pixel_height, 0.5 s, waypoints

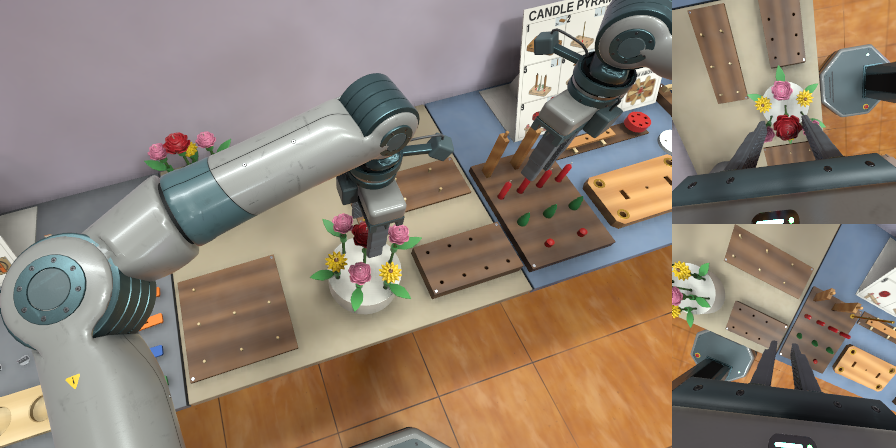R 329 546 408, 0 100 1, 82 0 58, 26. L 37 575 304, 0 100 0, 29 0 -96, 65. Base. Camera 793, -2 88 48, 100 2 0

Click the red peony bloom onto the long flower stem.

R537166247500500500500 L378199309500499500545 B500500500
